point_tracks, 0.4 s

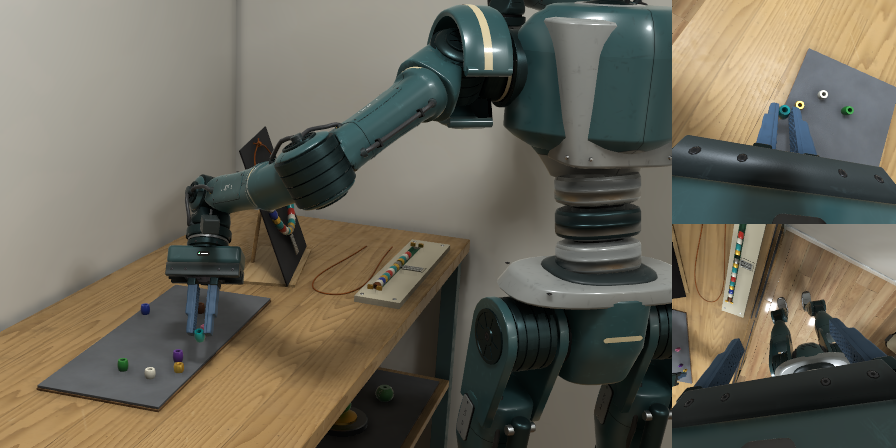R 290 -218 1625, -3 96 28, 97 -4 24, 110. L -201 152 1344, -4 93 -35, -100 -1 8, 15. Base. Camera 601, 4 -96 -28
0: (503.0, 33.2, 1.592)
1: (463.2, 101.5, 1.610)
2: (530.5, 101.2, 1.641)
10: (206.4, 249.4, 1.386)
11: (187.6, 325.7, 1.345)
12: (210.7, 326.3, 1.343)
base: (0.000, 0.000, 0.000)

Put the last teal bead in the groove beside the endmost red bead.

0: (502.8, 33.0, 1.592)
1: (463.0, 101.3, 1.610)
2: (530.3, 101.1, 1.641)
10: (255.0, 224.7, 1.451)
11: (244.1, 299.5, 1.453)
12: (263.8, 300.1, 1.448)
